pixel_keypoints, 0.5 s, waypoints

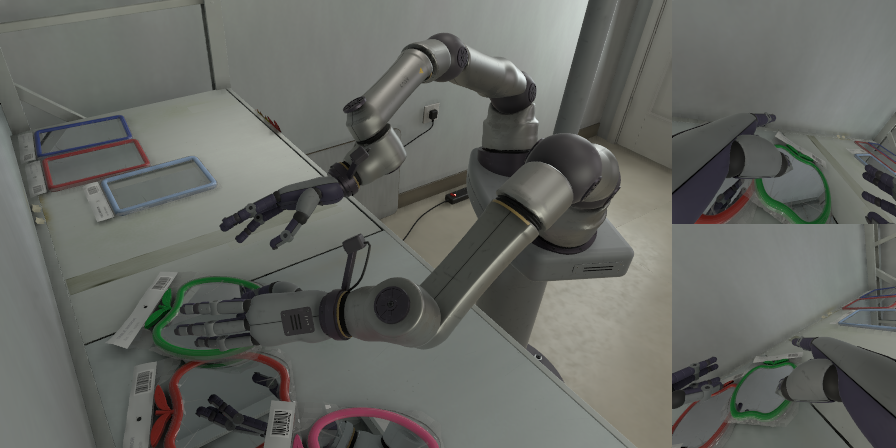R -90 40 913, -26 92 -30, -96 -21 20, 78, tips 20 65 128, 33 153 113, 5 166 115, -20 142 123. L -120 110 806, -43 -3 90, 88 -21 42, 78, tips 20 -64 128, 33 -153 112, 6 -165 115, -20 -142 123. Camera 666, 0 -80 -60

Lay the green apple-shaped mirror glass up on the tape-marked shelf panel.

R463442498470547498419530497t501501500i500500500m500500500r500499500 L443634500445602500385626502t501500500i500500500m500500500r500500500
